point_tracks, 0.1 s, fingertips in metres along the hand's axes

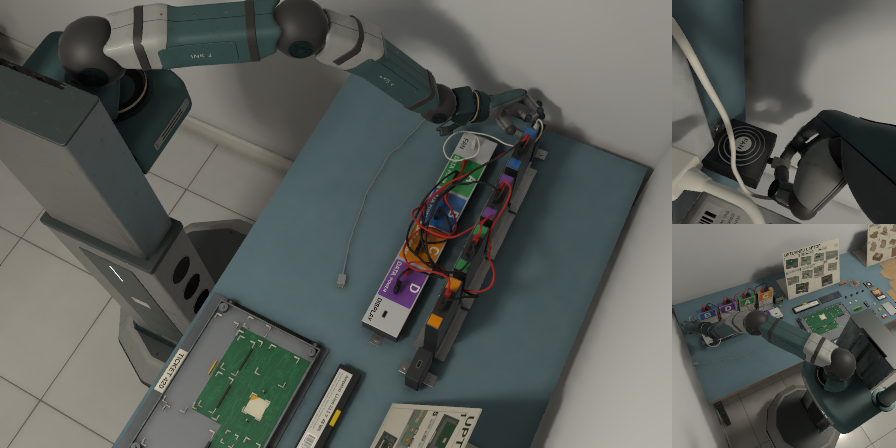R 417 -192 1571, 77 62 14, 58 -77 27, 0, tips 17 35 106, 18 57 109, 7 45 63. Base. Camera 1431, -7 -44 -89
0: (495.4, 91.4, 1.555)
1: (536.2, 133.1, 1.568)
2: (541.3, 125.7, 1.574)
3 thumb: (0.017, 0.035, 0.106)
4 index: (0.018, 0.057, 0.109)
5 middle: (0.007, 0.045, 0.063)
base: (0.000, 0.000, 0.000)

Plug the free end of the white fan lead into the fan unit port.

0: (495.1, 92.5, 1.557)
1: (535.8, 134.2, 1.571)
2: (540.8, 127.0, 1.576)
3 thumb: (0.019, 0.046, 0.101)
4 index: (0.020, 0.045, 0.102)
